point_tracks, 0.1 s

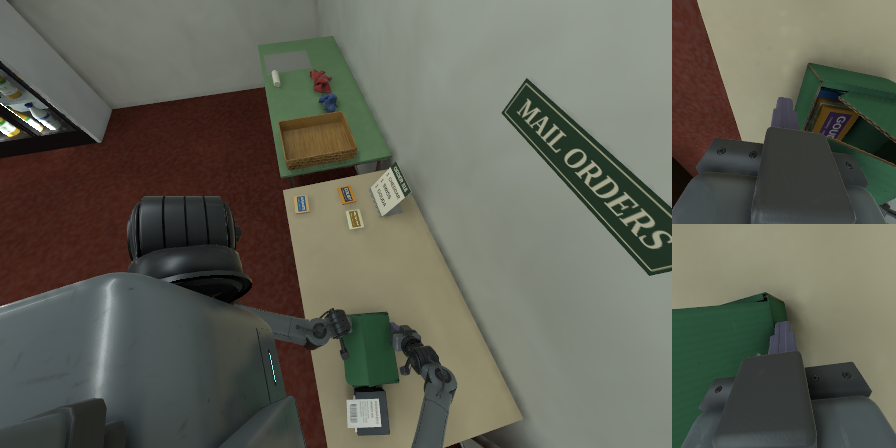R 226 408 887, -20 -3 98, 98 4 20, 0. L 8 402 869, 1 46 89, 100 -7 2, 0. Base. Head 70 62. Camera 1063, 0 -47 -89
0: (407.8, 342.8, 0.769)
1: (389.8, 326.2, 0.885)
2: (394.4, 325.9, 0.889)
10: (336.7, 324.6, 0.763)
11: (339.5, 326.4, 0.869)
12: (334.4, 326.8, 0.869)
base: (0.000, 0.000, 0.000)
head: (1.218, 1.087)

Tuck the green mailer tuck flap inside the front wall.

0: (407.2, 342.8, 0.770)
1: (389.0, 326.3, 0.885)
2: (393.6, 326.0, 0.889)
10: (338.7, 324.4, 0.761)
11: (340.8, 326.2, 0.868)
12: (335.7, 326.6, 0.867)
